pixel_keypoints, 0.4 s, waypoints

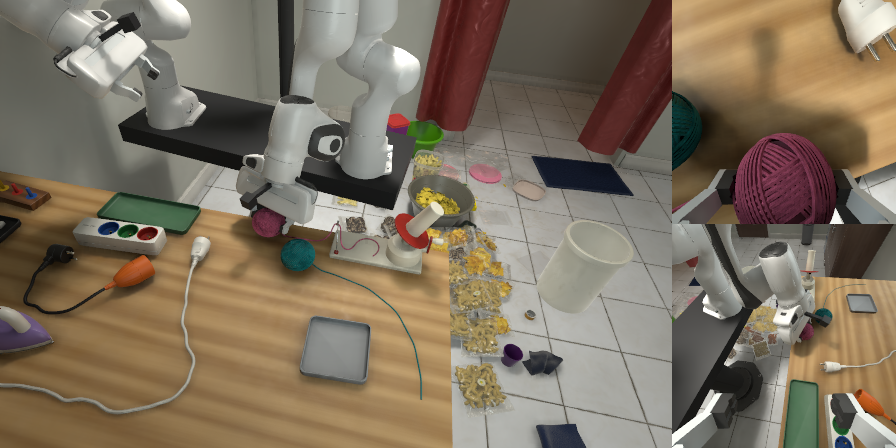R -383 -281 807, 75 50 44, -5 70 -72, 80. L -156 -9 946, -27 89 36, -84 -40 36, 74. Camera 1482, 7 -74 -67

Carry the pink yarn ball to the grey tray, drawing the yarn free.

R247226500 L437392437410459439441481441
